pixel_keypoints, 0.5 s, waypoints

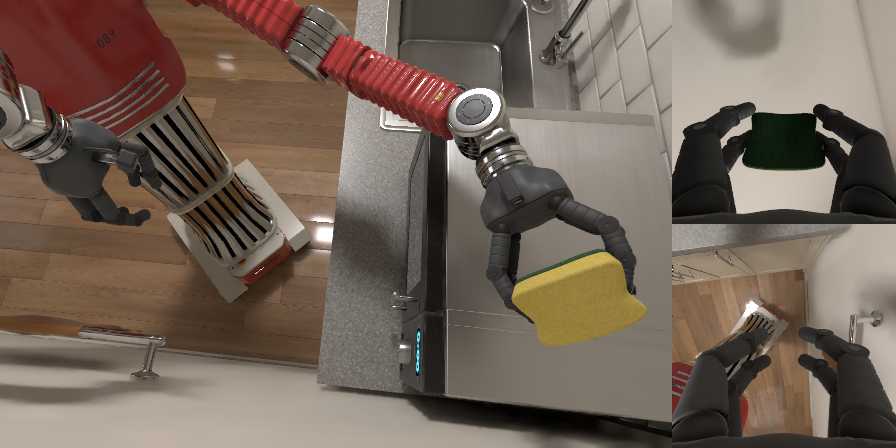R -293 -41 553, 14 34 93, -19 93 -31, 33, tips 18 -25 146, 18 24 147, -18 25 147, -18 -24 147. L 240 73 374, 23 85 -47, 73 -47 -49, 64, tips 18 40 147, 18 -40 147, -18 -40 147, -18 40 147. Camera 867, -4 -32 -94

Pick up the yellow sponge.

R237395500309431501295484498t500500500i500500500m500500500r500500500 L691458540819526568755591412t500500500i500499500m500509499r500492499
